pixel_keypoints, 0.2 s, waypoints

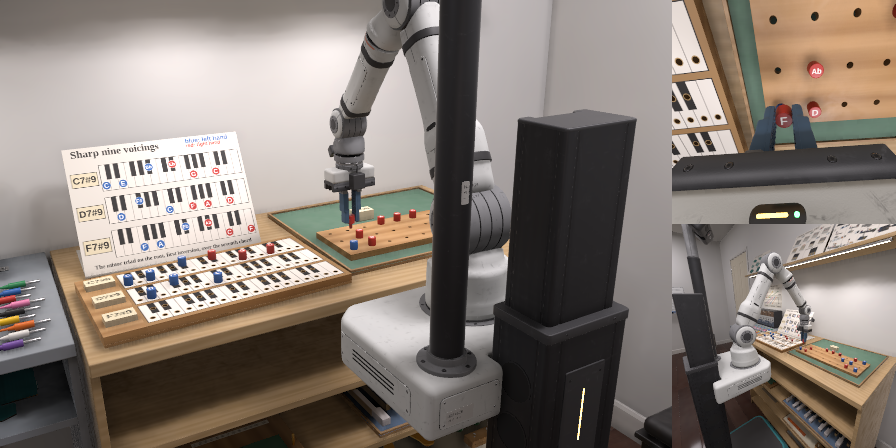R 34 -17 1544, 3 95 32, 87 -18 45, 17. Base. Camera 586, -2 -94 -33

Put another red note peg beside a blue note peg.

R494419482492496484500494479 B500500500
